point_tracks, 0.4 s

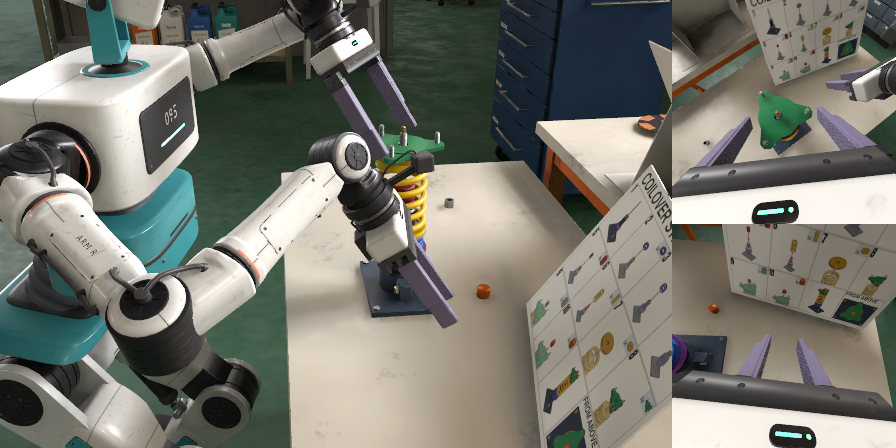R 149 111 965, 56 74 38, -3 47 -88, 48. L 90 -138 1095, 53 83 18, -41 43 -81, 121. Base. Camera 670, -2 -89 -46
0: (397.0, 240.3, 0.920)
1: (440.2, 290.2, 0.995)
2: (445.5, 318.3, 0.935)
10: (352.4, 68.0, 1.074)
11: (376.1, 150.5, 1.038)
12: (407.0, 121.0, 1.152)
base: (0.000, 0.000, 0.000)

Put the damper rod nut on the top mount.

0: (397.0, 240.1, 0.920)
1: (440.1, 290.1, 0.995)
2: (445.5, 318.1, 0.936)
10: (324.8, 64.1, 1.139)
11: (350.4, 141.0, 1.106)
12: (376.3, 113.3, 1.223)
